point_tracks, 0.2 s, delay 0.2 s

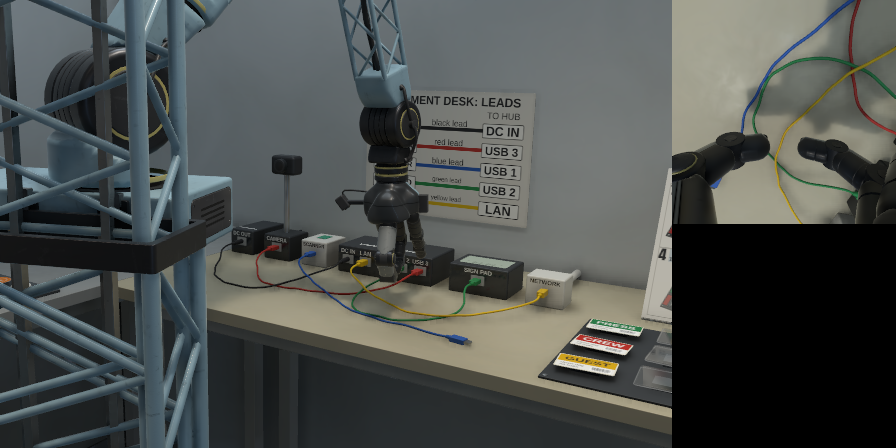R 105 95 1331, 4 98 22, 27 -22 94, 27, tips 0 -26 158, 30 125 157, 0 24 160, -30 125 157. Camera 419, 2 -98 -19
0: (391.1, 210.5, 1.305)
1: (389.9, 278.5, 1.309)
2: (395.0, 271.2, 1.353)
3: (0.000, -0.026, 0.158)
4: (0.030, 0.125, 0.157)
5: (0.000, 0.024, 0.160)
6: (-0.030, 0.125, 0.157)

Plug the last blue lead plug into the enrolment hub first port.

0: (428.6, 227.7, 1.219)
1: (422.7, 300.1, 1.223)
2: (437.3, 293.4, 1.258)
3: (0.000, -0.027, 0.158)
